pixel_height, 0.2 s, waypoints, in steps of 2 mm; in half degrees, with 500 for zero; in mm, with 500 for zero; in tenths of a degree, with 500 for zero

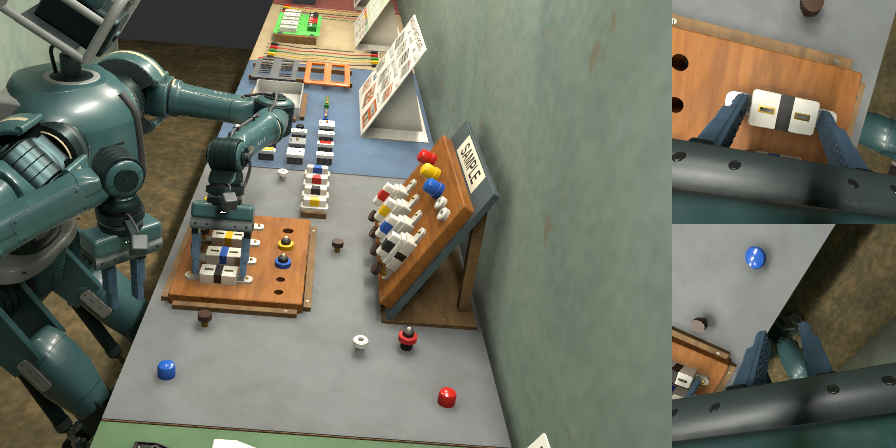R -271 677 1012, 0 100 0, -72 0 -69, 32. L -154 752 1231, -1 93 -37, -100 0 2, 76. Base. Camera 1595, 4 46 89, 100 -8 0

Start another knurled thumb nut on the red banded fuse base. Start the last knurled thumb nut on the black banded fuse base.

R125293459500499500500 L218266423500500500507 B500500500
